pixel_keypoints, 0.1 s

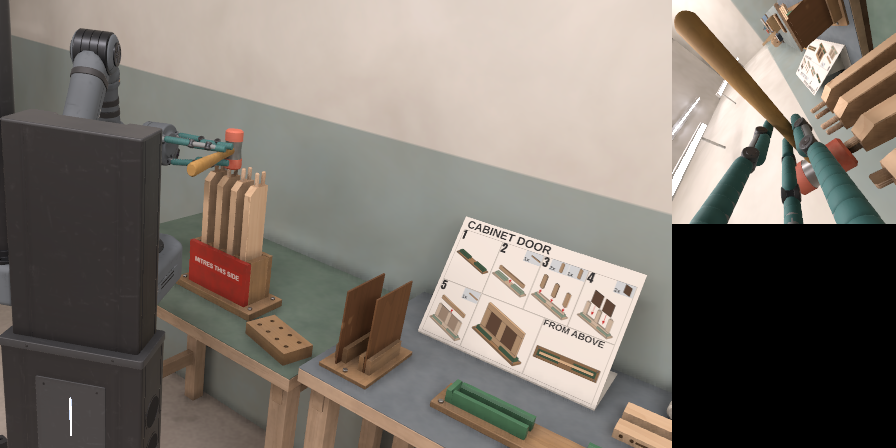R -263 -167 1487, 97 15 -21, -9 96 28, 32. Base. Camera 1503, 12 -93 -34

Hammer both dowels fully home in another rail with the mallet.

R342339502388343504387356499 B500500500
